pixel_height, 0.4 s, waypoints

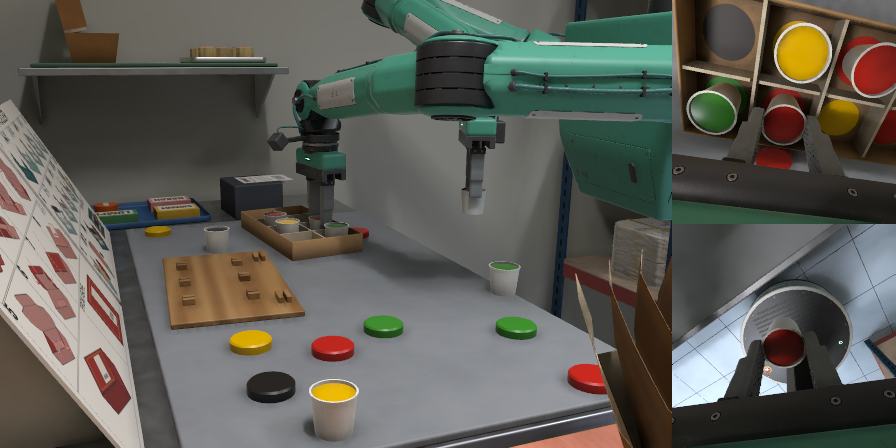R 235 210 1134, 0 100 0, 6 0 100, 39. L -29 275 1202, 0 100 0, -46 0 89, 39. Base. Camera 332, 0 23 97, 100 0 0

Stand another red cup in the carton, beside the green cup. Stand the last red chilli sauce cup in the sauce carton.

R473186123500500500497 L319215058500500500512 B500500500
